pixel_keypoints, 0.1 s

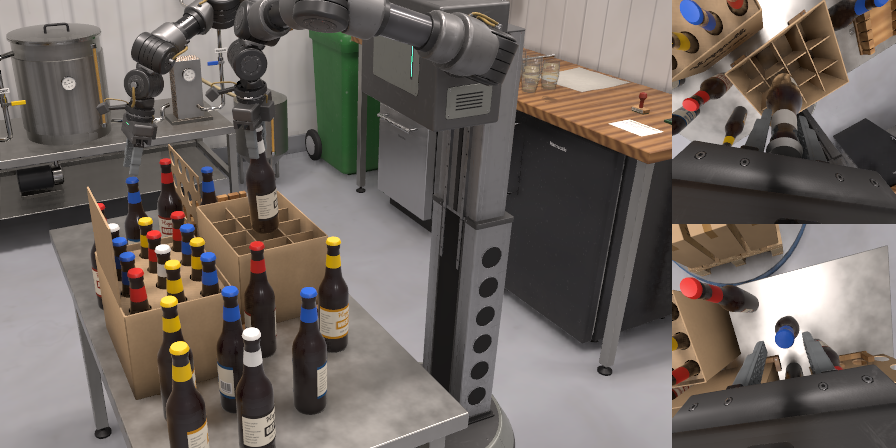R -505 -142 1853, -23 92 32, -46 -39 80, 50. L -173 -168 1667, 5 82 56, 30 -55 78, 34. Base. Camera 988, 0 -90 -44

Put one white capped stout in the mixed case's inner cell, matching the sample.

R303343500 L415318501423389493420395509 B500500500
